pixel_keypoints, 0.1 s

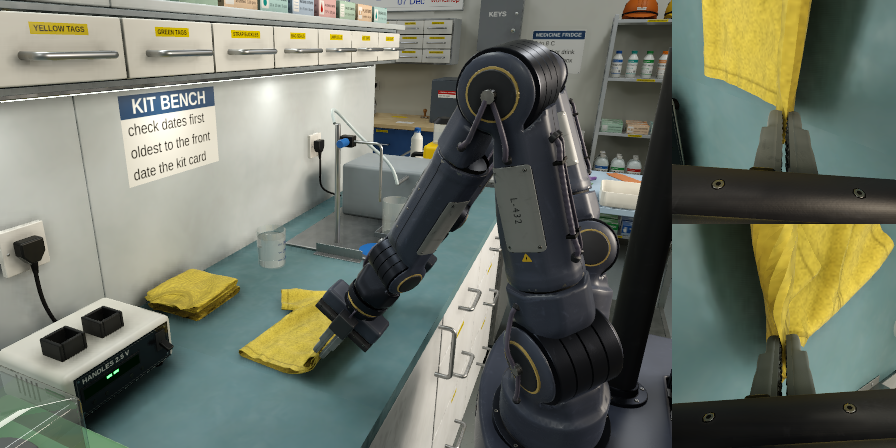R 106 126 1136, -52 69 51, -74 -66 14, 4. L -22 216 887, -52 69 50, 74 66 -15, 3. Base. Camera 567, 1 -94 -33

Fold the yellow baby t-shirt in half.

R586542497556598499550590498 L533637496498703497492692496
